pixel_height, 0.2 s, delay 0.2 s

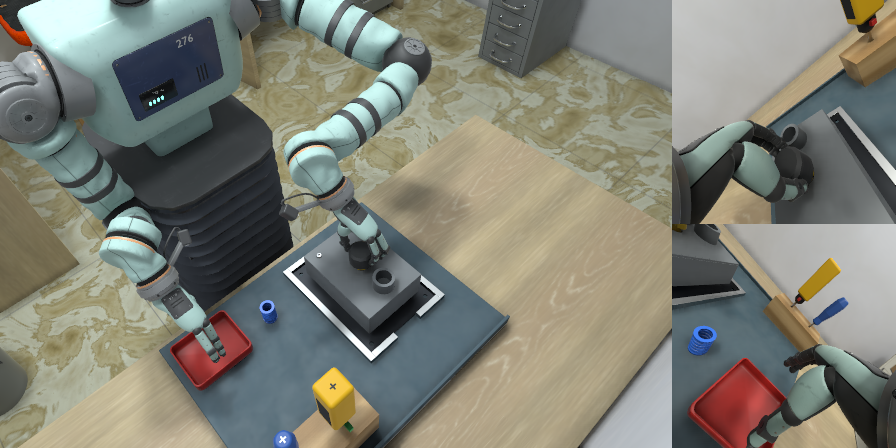R -268 774 373, 0 100 1, 66 1 -75, 81, tips 13 -10 103, 18 89 104, 3 90 105. L 4 742 509, -1 100 0, -86 -1 51, 38, tips 14 -15 105, 18 -66 106, 3 -65 105. Base. Camera 877, -4 79 61, 100 5 0

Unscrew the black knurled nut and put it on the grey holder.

R202332103 L359251135501549499506t499504500i500497500m500497500 B500500500
